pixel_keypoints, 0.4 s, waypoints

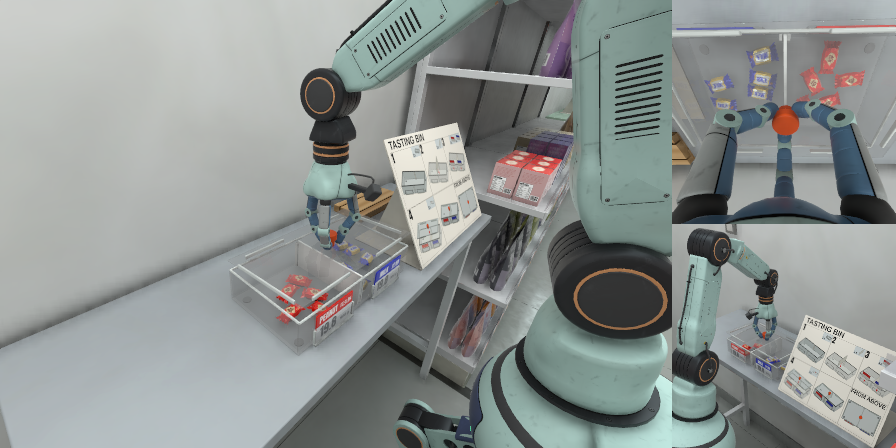R -11 26 593, -2 89 45, -95 13 -29, 19, tips 0 -16 146, 16 9 146, -15 10 146. Base. Camera 413, 8 -88 -47

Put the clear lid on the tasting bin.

R494432506500520503487523510t500513494i487489492m513490492 B500500500
